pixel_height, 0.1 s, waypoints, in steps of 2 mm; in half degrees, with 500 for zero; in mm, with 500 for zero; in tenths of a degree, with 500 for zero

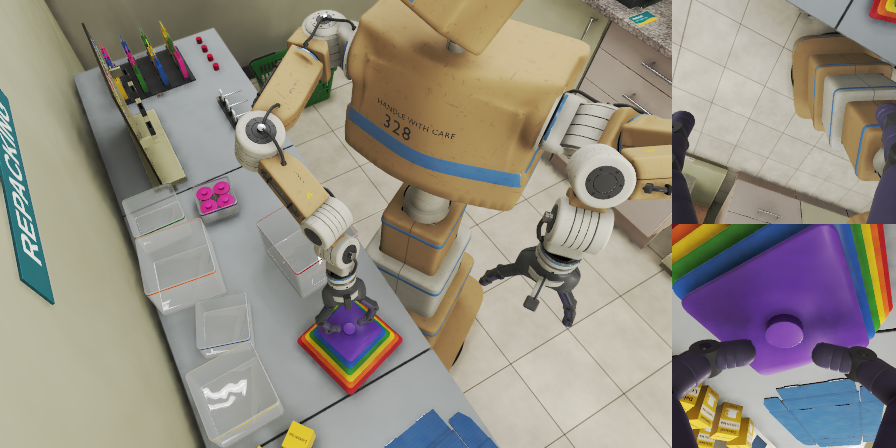R -6 1011 393, 9 94 -33, 97 0 26, 36, tips 0 -27 130, 0 26 130. L 302 773 348, 0 100 0, -85 0 53, 126, tips 0 75 146, 0 -74 147. Base. Camera 1925, -3 83 55, 100 4 0

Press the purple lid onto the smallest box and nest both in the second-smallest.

R349330449500500500502t500499500i500501500 L525299576500500500500 B500500499
